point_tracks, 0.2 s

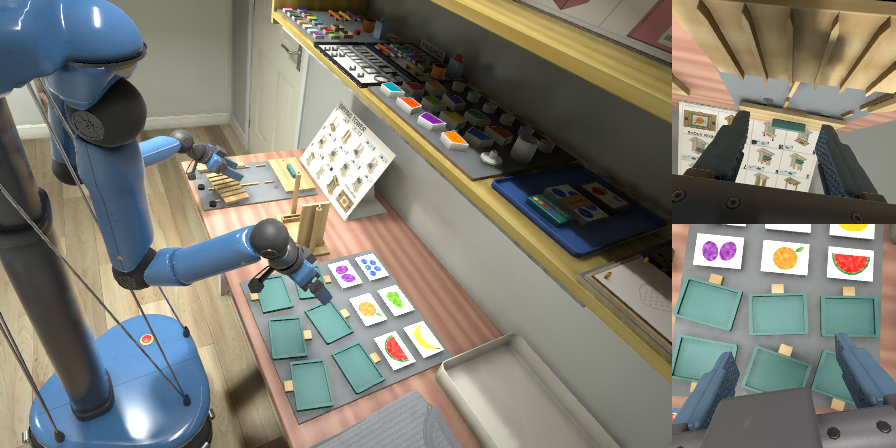R -57 144 979, 31 52 79, 66 48 -57, 94. L -355 -187 1485, 60 33 73, -44 -63 64, 63. Base. Camera 954, 17 -75 -64
0: (290.2, 261.5, 0.884)
1: (295.6, 271.3, 1.012)
2: (326.4, 298.7, 0.947)
10: (207.2, 155.3, 1.397)
11: (231.7, 164.0, 1.512)
12: (238.5, 176.9, 1.458)
base: (0.000, 0.000, 0.000)

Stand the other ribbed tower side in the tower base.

0: (290.6, 261.8, 0.884)
1: (295.9, 271.5, 1.012)
2: (326.7, 298.9, 0.947)
10: (207.5, 155.4, 1.397)
11: (231.9, 164.0, 1.512)
12: (238.7, 176.9, 1.458)
base: (-0.008, -0.038, 0.074)
